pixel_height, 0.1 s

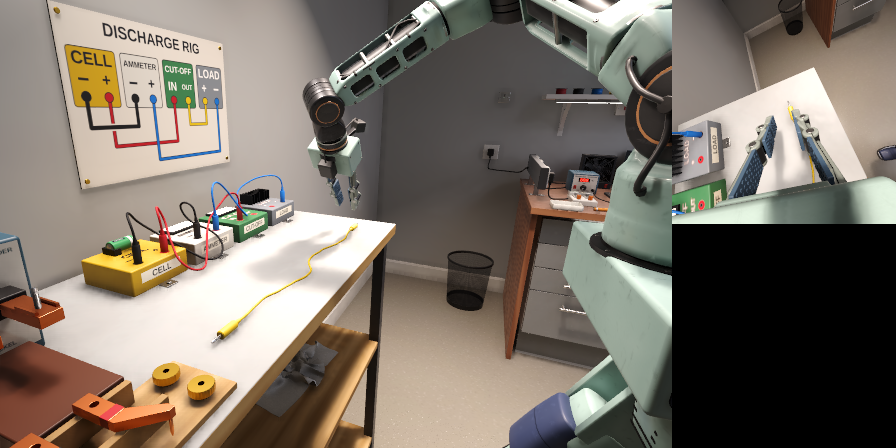R 29 209 883, 19 78 59, 89 12 -44, 30. Base. Camera 298, 1 30 96, 100 -2 0

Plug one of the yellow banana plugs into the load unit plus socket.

R348207066506488484500 B500500500
